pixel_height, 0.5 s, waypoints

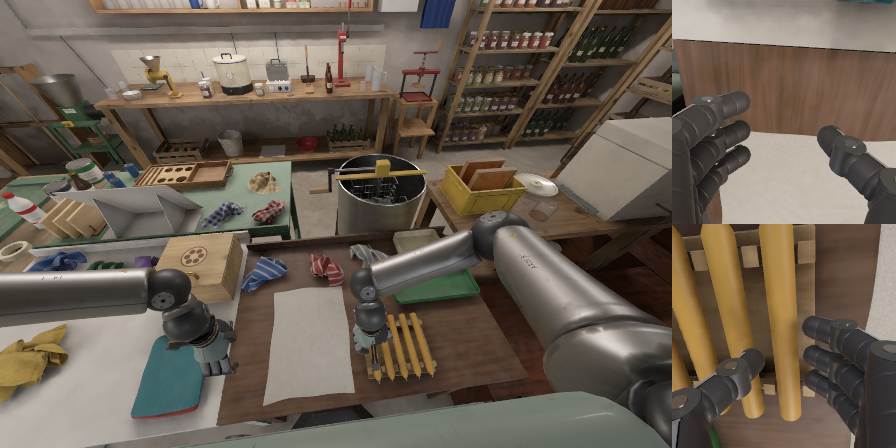R 114 757 214, 14 99 2, -99 15 -9, 28, tips 0 -24 145, 23 22 147, 0 22 147, -23 22 147. L -292 682 166, 0 100 0, -10 0 99, 49, tips 0 34 145, 23 -33 147, 0 -33 147, -23 -33 147. Base. Camera 816, 0 73 69, 100 0 0

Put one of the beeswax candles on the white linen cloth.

R371342037500500500500t500500501i500500500m500500500r500500500 L227351133500500500501t500500500i500500500m500500500r500500500 B500500500
